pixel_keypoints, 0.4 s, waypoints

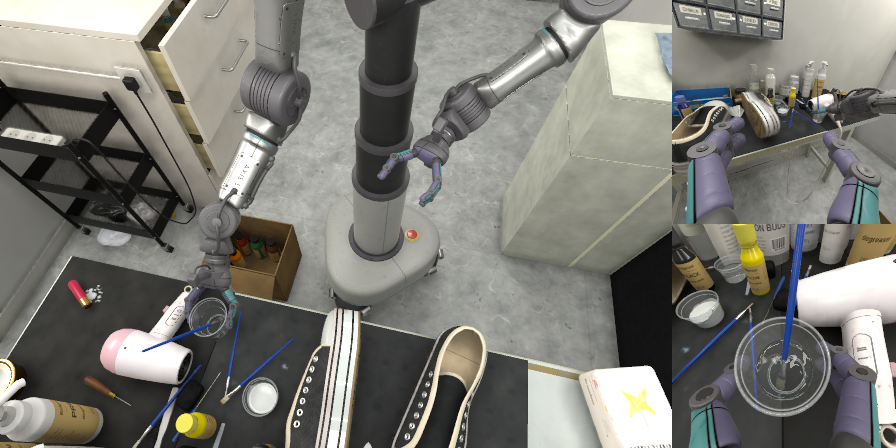R -212 161 665, -13 98 12, -98 -15 15, 53, tips 0 -34 96, 8 31 97, -8 31 98. L 104 -58 599, -62 75 -24, -77 -52 36, 64, tips 0 38 96, 8 -37 97, -8 -37 97. Camera 689, -5 -51 -86

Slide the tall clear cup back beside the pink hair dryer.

R381538500400648498350633502t500492500i500509499m500510500 L609360500543421501591463498t500500500i500500500m500500500
